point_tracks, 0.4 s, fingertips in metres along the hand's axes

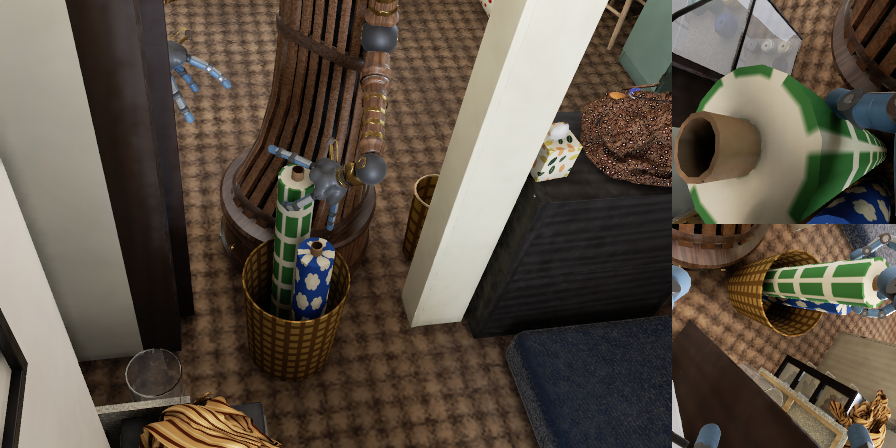R -402 -341 1882, 44 73 52, 11 53 -84, 195, tips 0 -110 179, 109 0 179, 0 109 179, -109 0 179. L -109 -97 1946, -71 16 69, 44 -65 61, 101, tips 0 60 179, 146 0 157, 0 -60 179, -146 0 158. Camera 2163, 10 -64 -76
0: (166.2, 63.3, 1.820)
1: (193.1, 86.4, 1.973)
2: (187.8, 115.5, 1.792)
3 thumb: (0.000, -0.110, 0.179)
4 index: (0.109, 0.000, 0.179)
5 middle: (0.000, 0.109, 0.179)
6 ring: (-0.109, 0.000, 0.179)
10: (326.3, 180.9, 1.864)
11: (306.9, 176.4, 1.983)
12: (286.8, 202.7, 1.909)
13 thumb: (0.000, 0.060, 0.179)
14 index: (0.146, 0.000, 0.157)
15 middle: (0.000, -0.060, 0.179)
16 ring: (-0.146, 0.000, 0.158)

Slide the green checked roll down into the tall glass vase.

10: (326.3, 180.8, 1.864)
11: (305.3, 178.5, 1.978)
12: (288.5, 200.4, 1.916)
13 thumb: (0.000, 0.033, 0.170)
14 index: (0.134, 0.000, 0.167)
15 middle: (0.000, -0.020, 0.165)
16 ring: (-0.134, 0.000, 0.167)
